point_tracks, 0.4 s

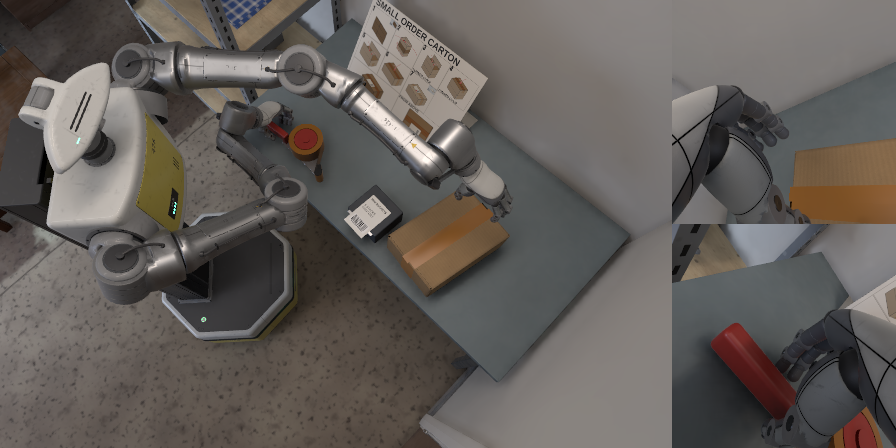R -188 -306 1534, 23 41 88, 50 -83 26, 49, tips 13 18 134, 25 83 135, 7 83 135, -11 84 131. L 344 -42 1168, 8 34 94, -87 -45 23, 81, tips 11 -2 134, 25 -99 136, 7 -100 135, -11 -100 131. Base. Camera 1374, -7 -32 -95
0: (262.7, 103.8, 1.428)
1: (270.6, 136.0, 1.525)
2: (282.1, 119.3, 1.543)
3: (0.013, 0.018, 0.134)
4: (0.025, 0.083, 0.135)
5: (0.007, 0.083, 0.135)
6: (-0.011, 0.084, 0.131)
10: (486.8, 185.4, 1.056)
11: (456.8, 196.7, 1.180)
12: (495.4, 214.8, 1.157)
13: (0.011, -0.002, 0.134)
14: (0.025, -0.099, 0.136)
15: (0.007, -0.100, 0.135)
16: (-0.011, -0.100, 0.131)
base: (0.000, 0.000, 0.000)

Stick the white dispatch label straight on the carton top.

0: (258.9, 94.1, 1.381)
1: (267.3, 128.0, 1.478)
2: (279.2, 110.7, 1.495)
3: (0.014, 0.018, 0.134)
10: (486.7, 185.5, 1.056)
11: (456.7, 196.7, 1.180)
12: (495.3, 214.8, 1.157)
15: (0.007, -0.101, 0.135)
